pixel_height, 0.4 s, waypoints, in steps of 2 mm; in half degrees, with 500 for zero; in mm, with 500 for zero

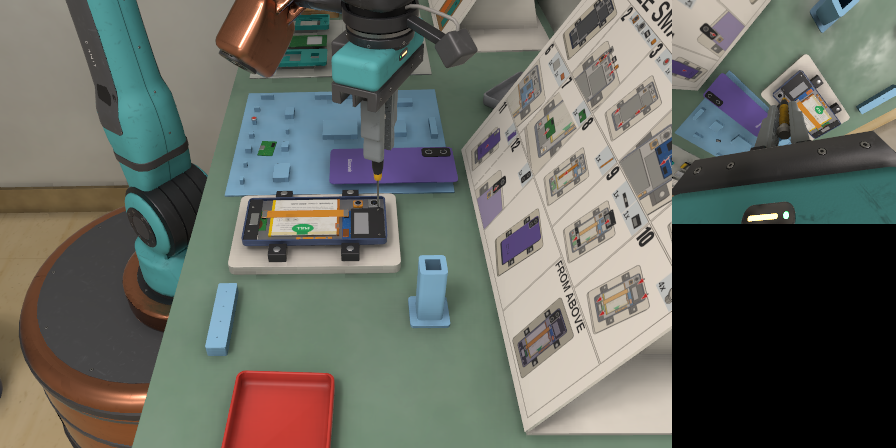R 32 383 563, 0 100 0, -48 0 -88, 15. Camera 1364, -2 66 75, 100 3 0

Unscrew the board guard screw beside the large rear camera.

R378147488500500500485
